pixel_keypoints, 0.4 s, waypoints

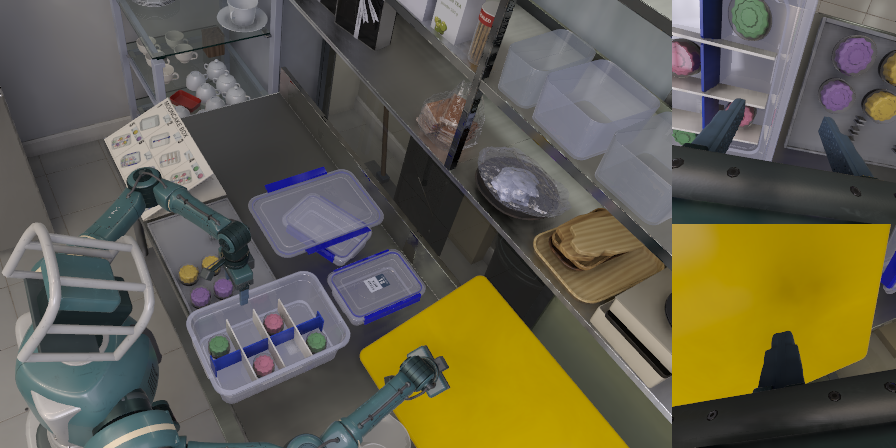R 249 359 1521, 36 17 91, -45 -83 34, 0. L -259 166 1605, -10 65 75, -50 -69 53, 80. Base. Camera 1508, 11 -64 -76

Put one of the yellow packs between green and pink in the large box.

R588718500 L374490560370513556384551558 B500500500
